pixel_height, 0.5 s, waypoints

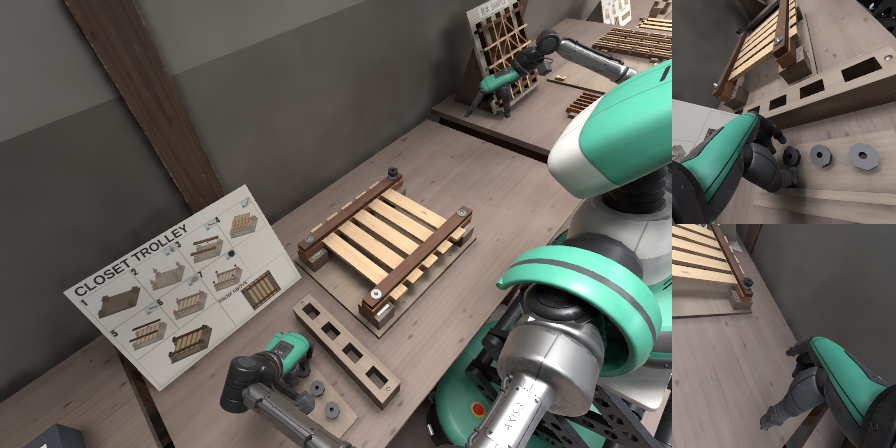R 411 542 918, 0 100 0, -98 0 19, 70, tips 15 -12 123, 15 103 125, 6 43 74, -10 40 66, -21 39 60. L -146 718 246, 0 100 0, -41 0 -91, 26, tips 15 -19 124, 15 -75 125, 6 -43 74, -10 -40 66, -22 -39 60. Base. Camera 758, -7 73 68, 99 10 0

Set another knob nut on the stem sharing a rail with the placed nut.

R486113216500500500499t500500501i501503499m500500500r500500500l500500500 L302368028500500500497t500497500i500504500m500500500r500500499l500500500 B500500500
